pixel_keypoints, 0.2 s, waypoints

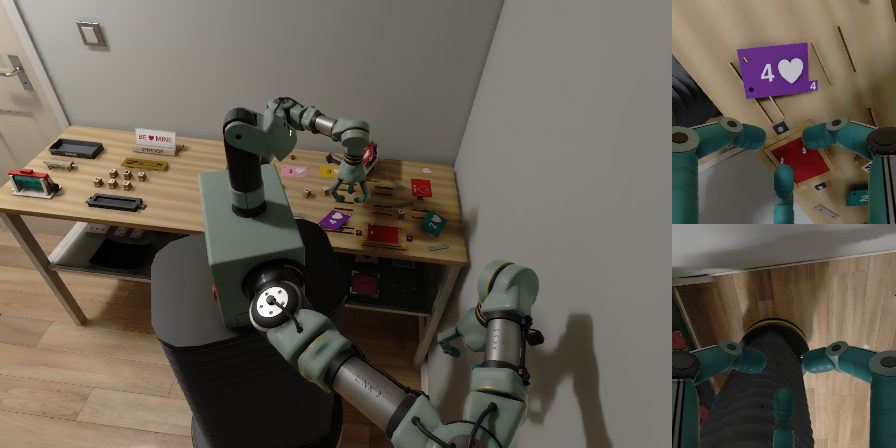R 269 272 834, -5 72 70, -68 48 -55, 36, tips 0 -26 133, 23 13 133, -23 13 133. L 45 -84 1345, -5 72 69, 12 -68 72, 36, tips 0 26 133, 22 -13 133, -23 -13 133. Base. Camera 990, 5 -72 -69

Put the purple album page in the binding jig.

R648650500638684502622714498t500500500i500500500m500500500 L511420519507454520511473516t500500500i500500500m500500501
